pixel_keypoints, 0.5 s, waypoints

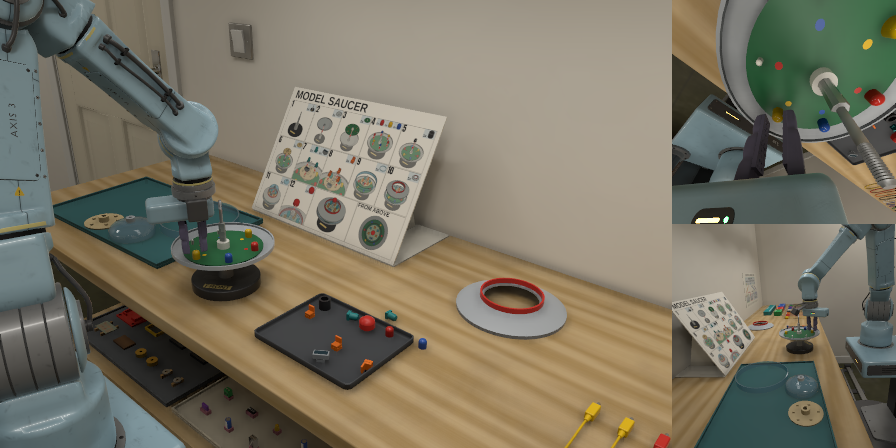R -231 33 1034, 1 91 41, 95 -13 27, 17. Base. Camera 552, 0 -91 -41

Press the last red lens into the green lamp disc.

R373416481368523477393515486
